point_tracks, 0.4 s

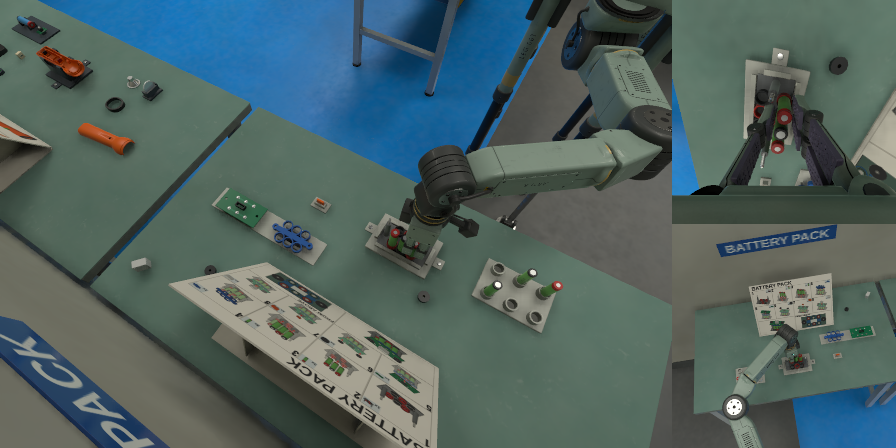R 166 41 735, 3 44 90, -37 84 -40, 22. Base. Camera 757, -3 -44 -90
0: (427.2, 215.8, 0.628)
1: (418.1, 234.0, 0.744)
2: (412.3, 251.4, 0.727)
base: (0.000, 0.000, 0.000)

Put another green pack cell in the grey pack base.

0: (444.6, 206.8, 0.590)
1: (433.0, 225.9, 0.708)
2: (425.4, 248.6, 0.686)
